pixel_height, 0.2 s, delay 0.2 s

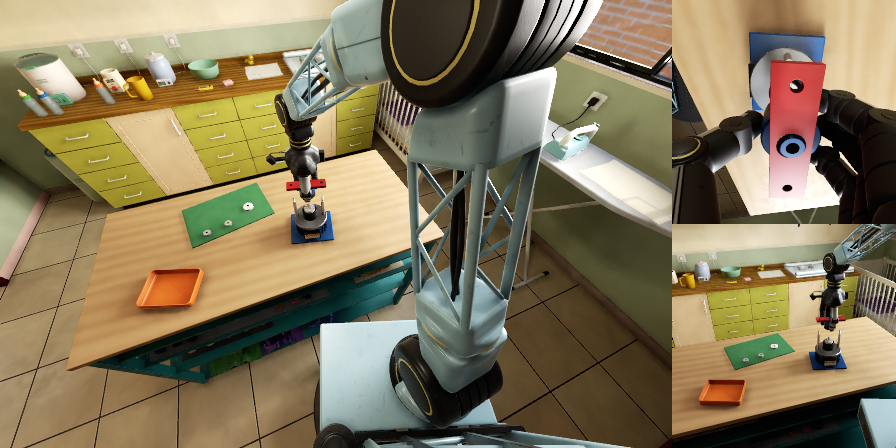R -99 564 576, -1 100 0, -12 -1 99, 48, tips 0 -31 175, 30 24 176, 0 40 178, -30 25 176. Camera 784, 0 79 61, 100 0 0

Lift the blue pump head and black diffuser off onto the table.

R304189223500500500485t500519493i500498499m500478495r500496499
